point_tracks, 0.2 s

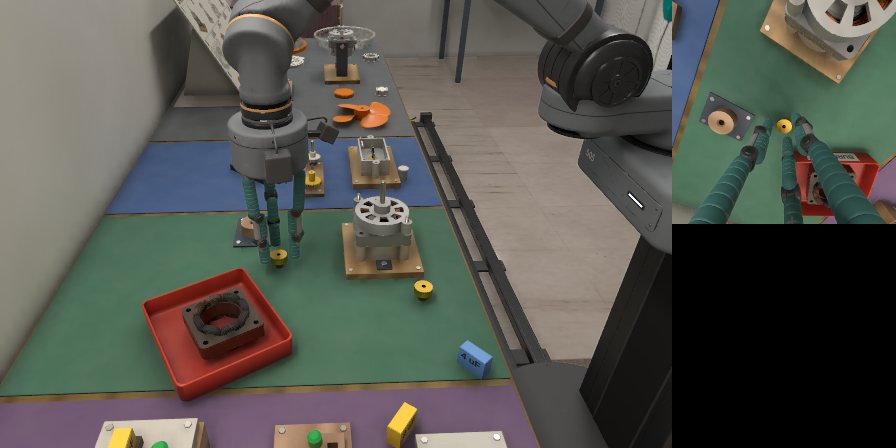R -85 33 761, 0 83 56, 97 14 -21, 34. Base. Camera 489, -1 -83 -56
0: (271.0, 173.3, 0.693)
1: (259.9, 242.8, 0.766)
2: (294.4, 248.2, 0.755)
base: (0.000, 0.000, 0.000)

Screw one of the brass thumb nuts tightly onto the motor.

0: (271.0, 180.5, 0.699)
1: (259.9, 248.8, 0.772)
2: (294.1, 254.3, 0.761)
